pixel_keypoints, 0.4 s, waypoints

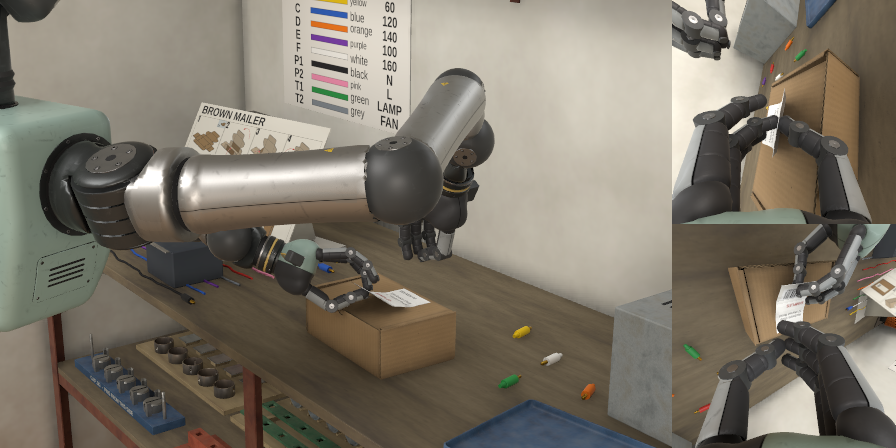R 134 40 1695, -21 67 71, -47 -71 53, 0, tips 0 -7 144, 23 2 146, 0 7 147, -23 3 146. L 43 111 1772, 92 38 -7, -38 92 -8, 0, tips 0 2 140, 23 -28 147, 0 -12 143, -23 -28 146. Base. Camera 1591, -1 -96 -30

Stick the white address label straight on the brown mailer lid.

R597484536580567534572551535t500502499i500500500m500497499 L455559499521609499526592499t500495497i500500500m500508497r500500500 B500500500
